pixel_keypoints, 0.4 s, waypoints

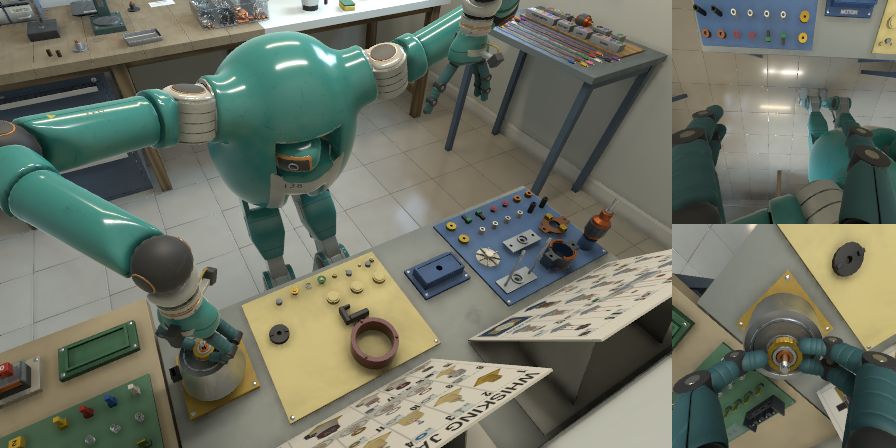R -219 212 655, -2 69 72, 98 15 -12, 28, tips 0 -24 129, 12 22 130, -12 22 130. L 268 -278 872, -1 69 73, -89 32 -32, 126, tips 0 75 145, 12 -74 147, -12 -74 147. Base. Camera 709, 1 -69 -72

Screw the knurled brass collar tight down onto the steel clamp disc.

R351631501353682501385692500t500496500i500504500m500504500 L632232500592325500643303500 B500500500
